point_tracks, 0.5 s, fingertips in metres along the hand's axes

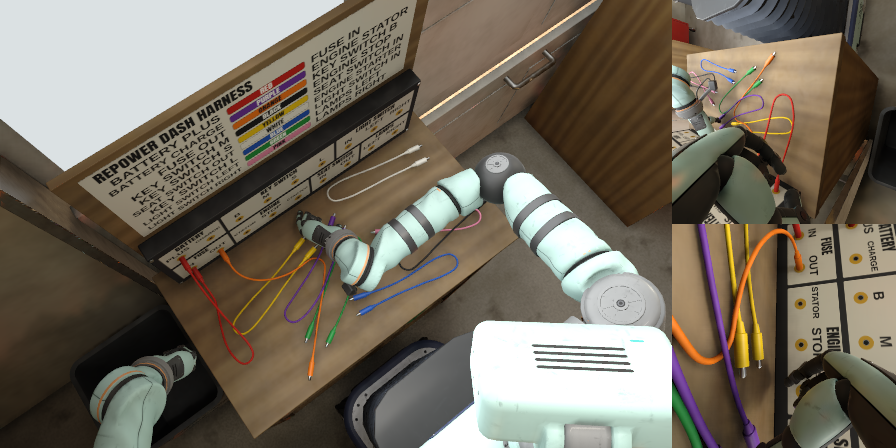R -35 -6 1106, 7 -34 94, -94 -34 -5, 50, tips 12 -3 104, 12 82 105, 5 37 63. L -290 223 884, -58 -3 81, -81 16 -57, 10, tips 15 -23 90, 15 -56 91, 5 -36 62. Base. Camera 1075, 0 -31 -95
0: (312.0, 241.5, 0.993)
1: (333.9, 225.6, 1.108)
2: (302.4, 214.3, 1.104)
3 thumb: (0.012, -0.003, 0.104)
4 index: (0.012, 0.082, 0.105)
5 middle: (0.005, 0.037, 0.063)
10: (186.7, 375.2, 0.786)
11: (152.1, 359.2, 0.875)
12: (170.1, 353.7, 0.892)
13 thumb: (0.015, -0.023, 0.090)
14 index: (0.015, -0.056, 0.091)
15 middle: (0.005, -0.036, 0.062)
base: (0.000, 0.000, 0.000)

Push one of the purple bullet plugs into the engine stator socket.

0: (320.6, 244.9, 0.999)
1: (341.4, 228.7, 1.114)
2: (310.2, 217.6, 1.110)
4 index: (0.012, 0.081, 0.105)
5 middle: (0.005, 0.036, 0.062)
10: (186.6, 375.3, 0.786)
11: (152.1, 359.2, 0.875)
12: (170.1, 353.7, 0.892)
14 index: (0.015, -0.056, 0.092)
